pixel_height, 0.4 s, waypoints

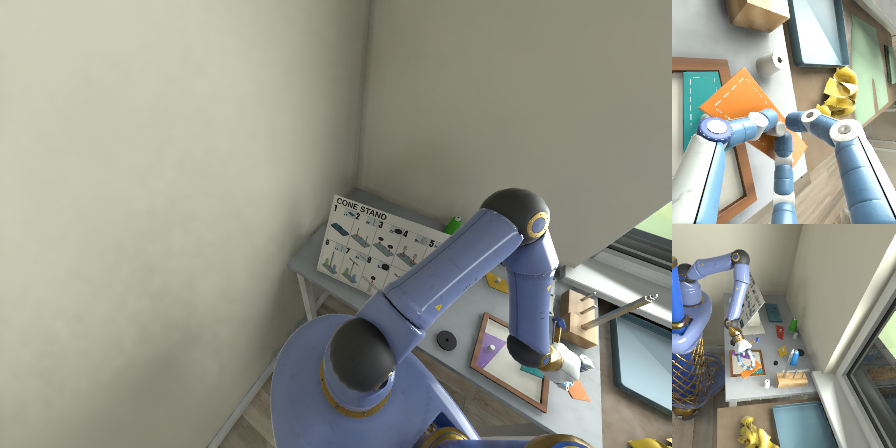R 610 728 135, 79 61 -4, 25 -38 -89, 11, tips 0 -15 146, 9 5 144, -13 7 146. Base. Camera 821, 0 76 66, 100 0 0

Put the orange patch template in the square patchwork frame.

R555355092501464501489t500504498i500500500m503496499 B500500501
